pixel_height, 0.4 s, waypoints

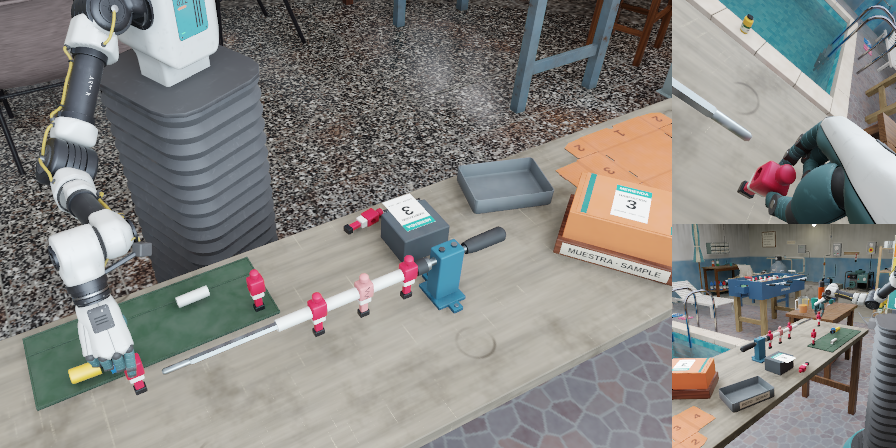R -382 924 673, -3 100 6, 46 6 -88, 11, tips 15 30 124, 16 67 125, 6 45 63, -10 42 56, -22 42 51. Base. Camera 1060, -1 67 74, 100 2 0

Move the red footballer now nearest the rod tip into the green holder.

R153323142500500500489t501513496i502487497m500500500r499500501l500500500 B500500500
